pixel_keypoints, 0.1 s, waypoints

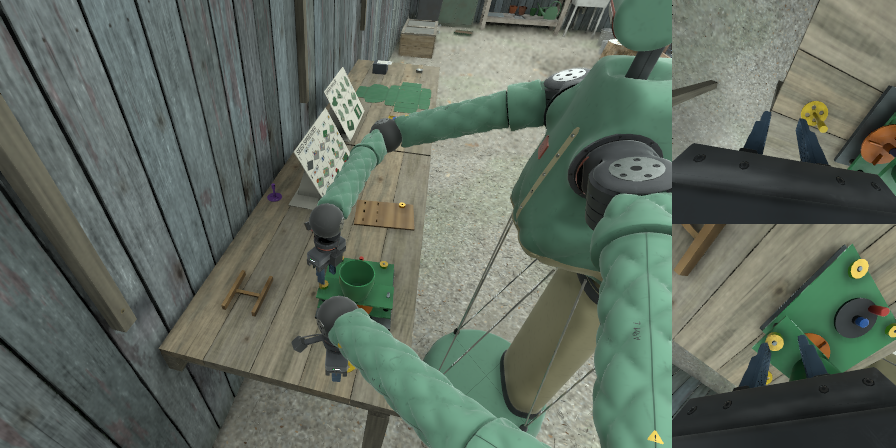R -27 148 1042, -2 75 66, 65 -49 58, 39. L 2 345 857, -1 75 66, 6 -66 75, 36. Base. Camera 944, 2 -75 -66

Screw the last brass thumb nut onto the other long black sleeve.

R499512528493566524504547527 L502672500501695500499729500 B500500501
